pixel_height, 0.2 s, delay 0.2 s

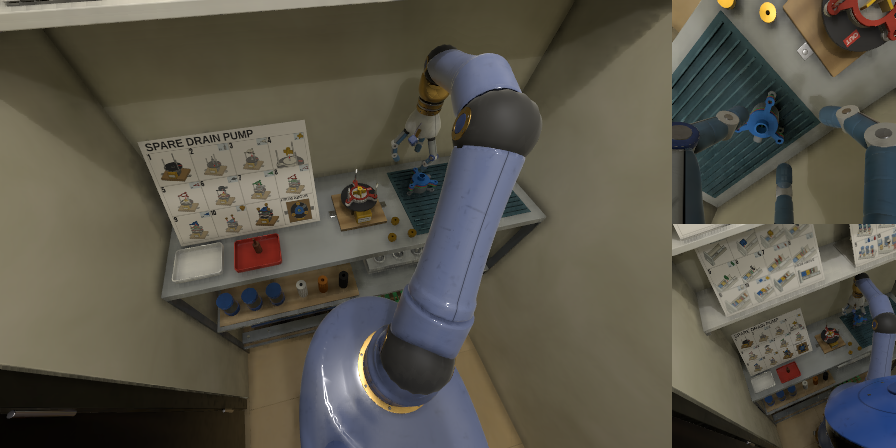R 227 511 605, -1 100 0, -52 0 85, 75, tips 0 -46 146, 39 23 147, -39 23 146. Base. Head -11 55. Camera 675, 0 81 58, 100 0 0

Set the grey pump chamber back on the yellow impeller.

R423168097500476499501t500500500i500500500m500500500 B500500500
